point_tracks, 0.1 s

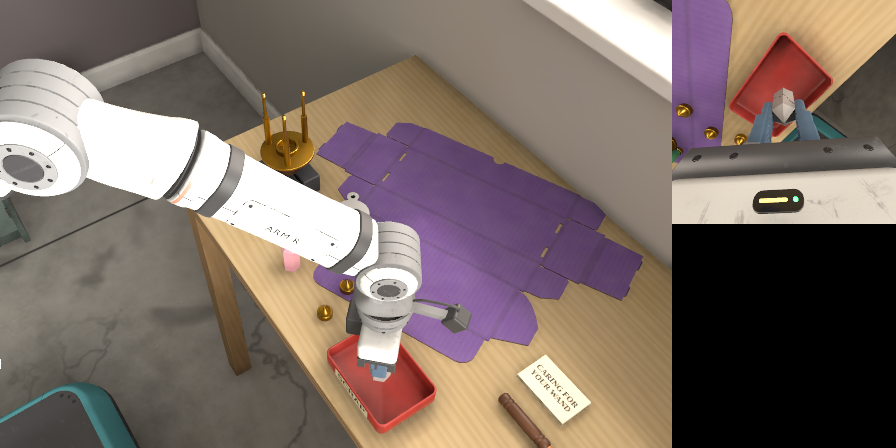R 61 180 934, 2 62 78, -20 77 -61, 25. Camera 926, -1 -62 -78
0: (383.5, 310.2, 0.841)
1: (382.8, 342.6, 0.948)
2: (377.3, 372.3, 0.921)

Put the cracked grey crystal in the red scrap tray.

0: (383.2, 318.1, 0.855)
1: (382.2, 351.1, 0.961)
2: (377.5, 376.3, 0.937)
